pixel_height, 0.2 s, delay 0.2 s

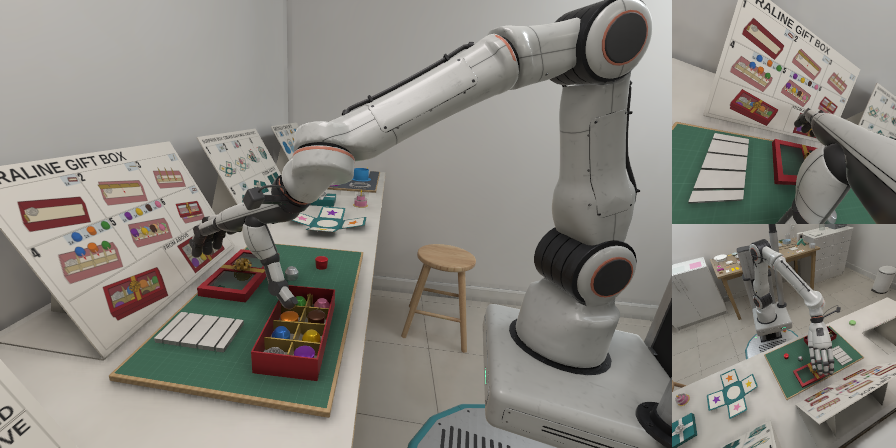R -165 309 531, -11 99 -2, -81 -8 58, 136, tips 21 -53 149, 30 184 147, 5 185 148, -18 186 143, -44 180 115. Base. Camera 358, 1 33 94, 100 -3 0

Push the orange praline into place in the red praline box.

R238287041t500500499i500500500m500500500r500500500l500500500 B500500500
